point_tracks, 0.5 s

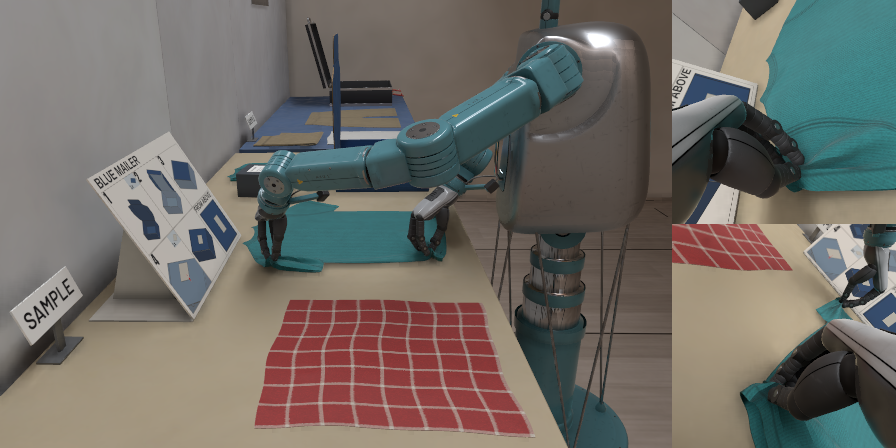R 206 55 1252, 3 96 27, -95 11 -28, 0, tips 15 44 123, 20 56 125, 4 54 123. L -132 65 1216, 2 96 29, 46 25 -85, 0, tips 15 -42 123, 25 -51 124, 5 -55 125. Base. Camera 503, -2 -94 -34
0: (429.7, 194.5, 1.219)
1: (433.0, 247.3, 1.255)
2: (424.7, 248.4, 1.249)
3: (0.015, 0.044, 0.123)
4: (0.020, 0.056, 0.125)
5: (0.004, 0.054, 0.123)
10: (269.8, 198.8, 1.182)
11: (274.5, 254.9, 1.208)
12: (271.1, 252.1, 1.225)
13: (0.015, -0.042, 0.123)
14: (0.025, -0.051, 0.124)
15: (0.005, -0.055, 0.125)
base: (0.000, 0.000, 0.000)

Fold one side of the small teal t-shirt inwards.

0: (428.2, 178.8, 1.247)
1: (432.1, 232.9, 1.265)
2: (423.7, 233.4, 1.259)
3: (0.018, 0.067, 0.111)
4: (0.020, 0.039, 0.118)
5: (0.005, 0.047, 0.120)
10: (271.8, 173.5, 1.213)
11: (275.7, 229.6, 1.227)
12: (272.4, 228.1, 1.244)
13: (0.018, -0.067, 0.111)
14: (0.020, -0.038, 0.117)
15: (0.005, -0.045, 0.120)
